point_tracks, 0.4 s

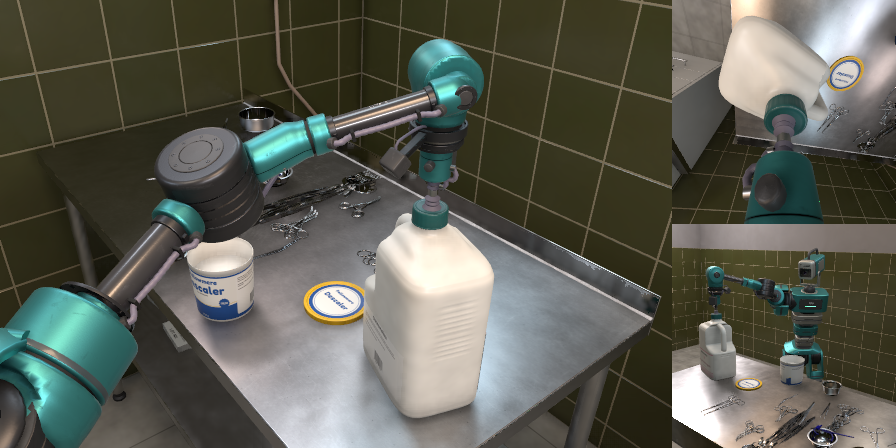R 124 -14 807, 1 86 52, -90 -22 38, 0. Camera 672, 0 -86 -50
0: (437.4, 125.5, 0.745)
1: (437.8, 213.7, 0.803)
2: (423.0, 210.5, 0.811)

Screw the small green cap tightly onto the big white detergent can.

0: (440.5, 121.9, 0.749)
1: (439.2, 211.1, 0.805)
2: (424.5, 207.8, 0.812)
